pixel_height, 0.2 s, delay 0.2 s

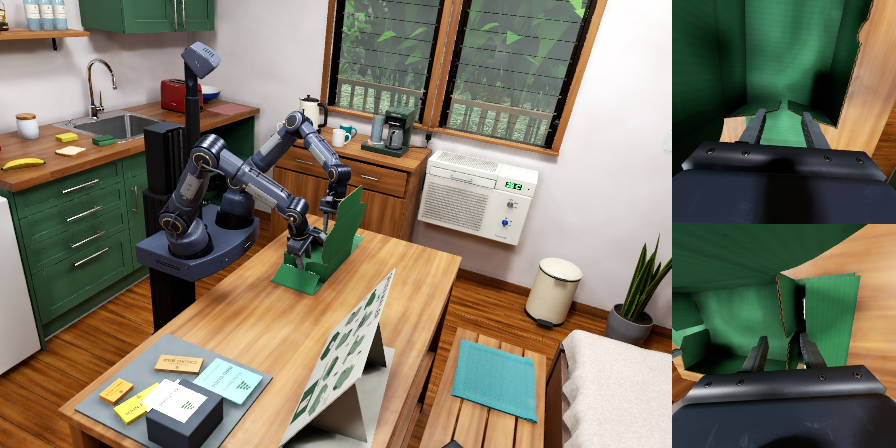R -25 832 1392, 17 95 26, -39 31 -87, 45. L 69 813 1600, -1 99 -11, -91 3 40, 51. Base. Camera 899, 4 44 90, 99 -10 0

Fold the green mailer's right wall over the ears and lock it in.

R303266043466503500491 L331231078501500501501 B500500500
